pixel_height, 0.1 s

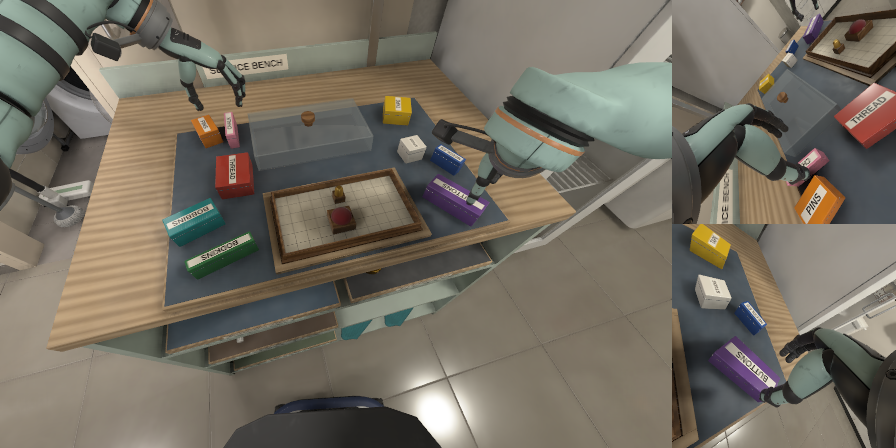R 236 310 277, 0 100 0, 66 0 75, 52, tips 12 7 105, 18 72 105, 3 72 105. L -209 281 448, 0 100 0, -96 0 -28, 56, tips 13 -5 105, 18 -73 106, 4 -74 105. Base. Head -3 39. Camera 401, 1 84 55, 100 -2 0

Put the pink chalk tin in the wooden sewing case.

R480185091500500500501t500500500i500500500m500500500 L219106110500500500478t500487500i500511500m500512500 B500500500
